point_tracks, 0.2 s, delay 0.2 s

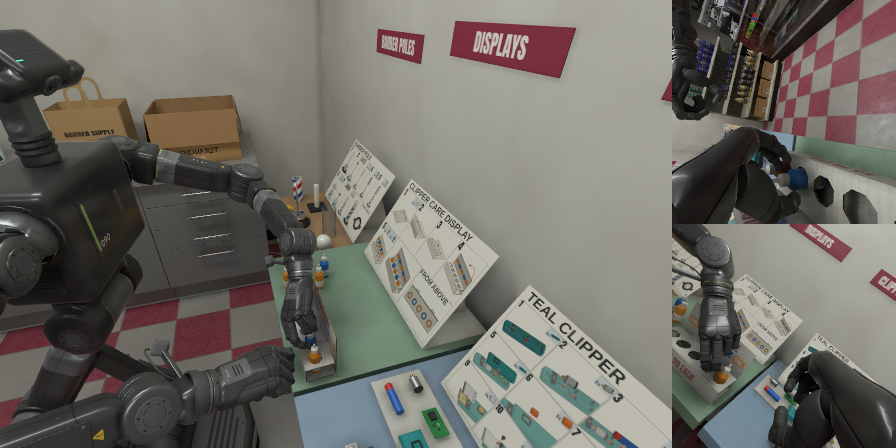R -99 278 604, 39 61 70, 74 -65 16, 9, tips 18 30 107, 18 64 107, 6 44 74, -10 40 66, -21 39 60. L -65 264 812, 41 85 32, 40 -48 78, 36, tips 15 -23 124, 24 -75 126, 6 -72 126, -10 -40 63, -21 -39 58. Base. Camera 729, 0 -84 -54
0: (239.3, 357.5, 0.521)
1: (272.4, 386.1, 0.602)
2: (285.1, 374.1, 0.606)
3: (0.018, 0.030, 0.107)
4: (0.018, 0.064, 0.107)
5: (0.006, 0.044, 0.074)
6: (-0.010, 0.040, 0.066)
7: (-0.021, 0.039, 0.060)
10: (284.4, 294.2, 0.774)
11: (312.9, 325.5, 0.834)
12: (302.2, 342.8, 0.791)
13: (0.015, -0.023, 0.124)
14: (0.024, -0.075, 0.126)
15: (0.006, -0.072, 0.126)
16: (-0.010, -0.040, 0.063)
17: (-0.021, -0.039, 0.058)
base: (0.000, 0.000, 0.000)

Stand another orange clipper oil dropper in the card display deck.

0: (239.2, 357.3, 0.521)
1: (272.4, 385.9, 0.602)
2: (285.0, 374.0, 0.606)
6: (-0.010, 0.041, 0.066)
10: (277.2, 265.6, 0.785)
11: (306.0, 296.4, 0.851)
12: (296.8, 313.1, 0.804)
13: (0.015, -0.021, 0.124)
14: (0.024, -0.074, 0.126)
15: (0.006, -0.074, 0.126)
16: (-0.010, -0.040, 0.066)
17: (-0.021, -0.039, 0.060)
